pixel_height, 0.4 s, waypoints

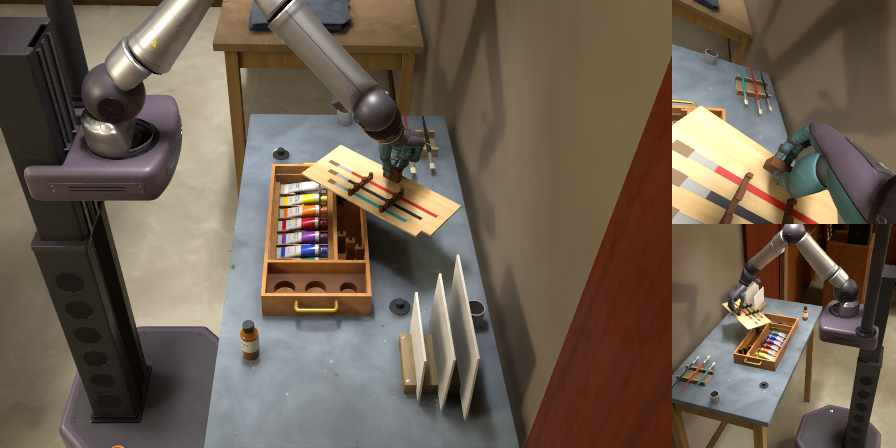R 138 908 1181, -2 100 1, 63 1 78, 10, tips 14 35 124, 24 60 126, 5 60 125, -10 42 56, -22 41 51. Base. Camera 1108, 1 67 74, 100 -2 0

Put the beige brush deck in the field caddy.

R362165200504430502490t503526489i498486495m500488495r500500500l501499501 B500500500
